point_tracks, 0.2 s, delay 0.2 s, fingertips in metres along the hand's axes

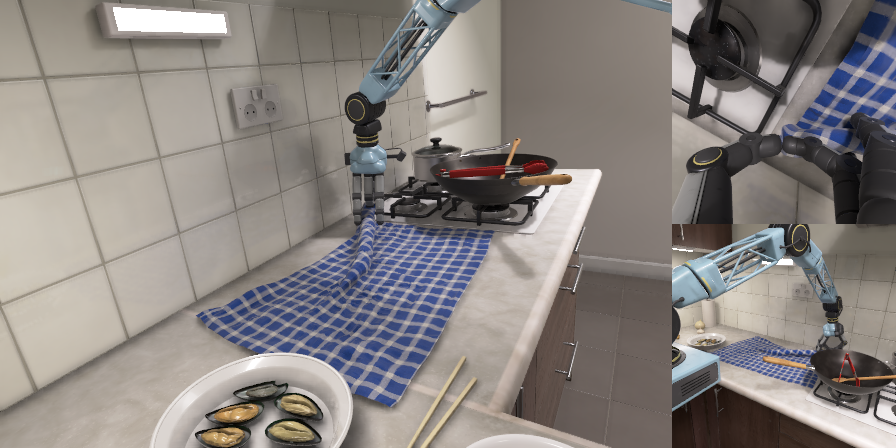R 101 -61 1223, 9 88 47, -14 48 -87, 0, tips 0 -14 158, 30 95 176, 0 7 161, -30 95 177. Camera 390, -12 -94 -31
0: (367.7, 162.6, 1.167)
1: (370.2, 200.4, 1.232)
2: (369.8, 203.4, 1.214)
3 thumb: (0.000, -0.014, 0.158)
4 index: (0.030, 0.095, 0.176)
5 middle: (0.000, 0.007, 0.161)
6 ring: (-0.030, 0.095, 0.177)

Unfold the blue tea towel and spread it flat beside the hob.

0: (368.0, 165.6, 1.170)
1: (370.0, 202.8, 1.237)
2: (369.7, 206.0, 1.219)
3 thumb: (0.000, -0.005, 0.153)
5 middle: (0.000, -0.006, 0.153)
